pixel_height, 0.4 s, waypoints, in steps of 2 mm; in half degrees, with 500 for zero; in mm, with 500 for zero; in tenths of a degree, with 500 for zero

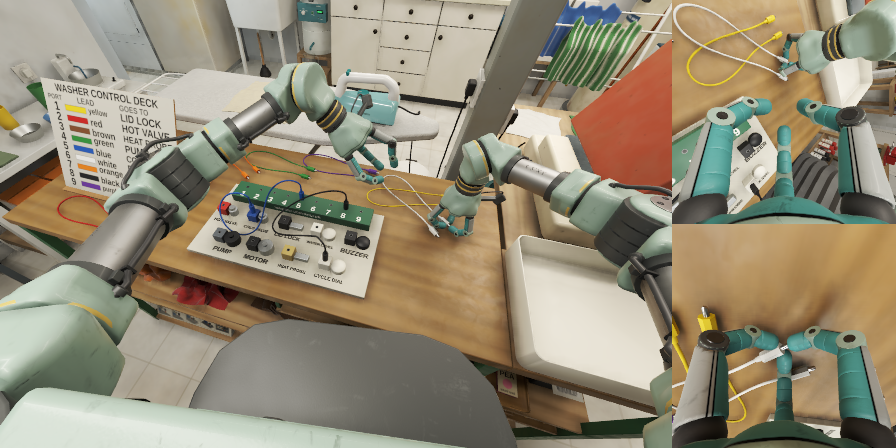R 304 589 459, 0 100 0, -51 0 -86, 12, tips 0 -15 131, 11 6 130, -12 7 131. L 105 399 480, 70 71 -9, 71 -70 -9, 34, tips 0 25 146, 21 -13 146, -22 -12 147. Base. Camera 1408, 0 78 63, 100 0 0

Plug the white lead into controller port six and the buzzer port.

R450212439502488510488t500503499i498499499m503497498 L382168504500500499499i500500500m501500500 B500500500
